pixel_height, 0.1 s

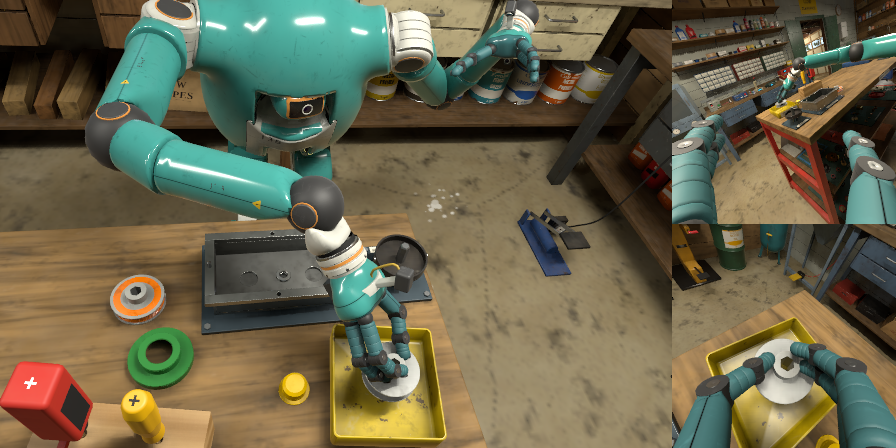R 156 576 261, 55 67 -51, -50 -23 -84, 20, tips 0 -18 145, 12 15 146, -12 23 147. L 372 468 816, -44 7 -89, -82 37 43, 126, tips 0 75 145, 12 -74 147, -12 -74 147. Base. Camera 665, 10 76 64, 99 -13 0

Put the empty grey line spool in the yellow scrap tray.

R392366064500500500485t500504499i500500500m500492498 L494070198
